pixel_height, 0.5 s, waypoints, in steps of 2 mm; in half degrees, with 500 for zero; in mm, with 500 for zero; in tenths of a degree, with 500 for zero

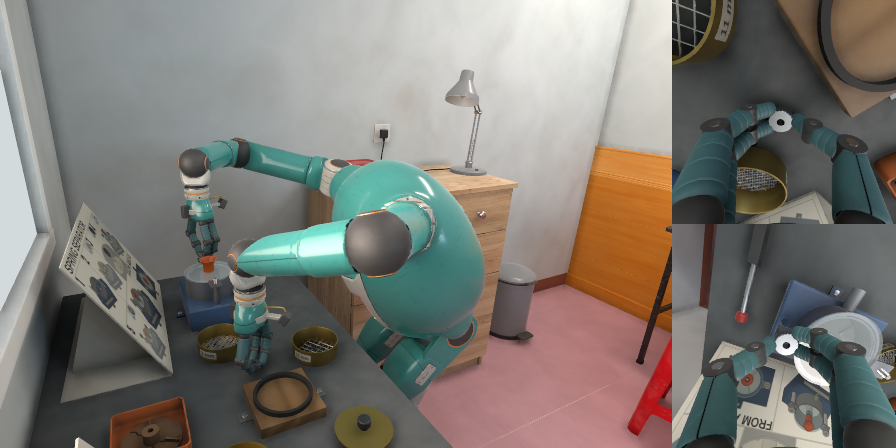R -344 436 1026, 1 100 0, 78 -1 -62, 16, tips 0 -16 145, 12 16 145, -12 17 146. L -156 551 716, 0 100 0, -26 0 -96, 16, tips 0 16 143, 12 -17 145, -12 -18 146. Base. Camera 1348, 1 33 95, 100 -2 0

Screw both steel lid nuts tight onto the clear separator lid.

R202250456500629501485t500526487i500480492m500476489 L244331427500489500485t500469482i500526488m500528487 B500500500
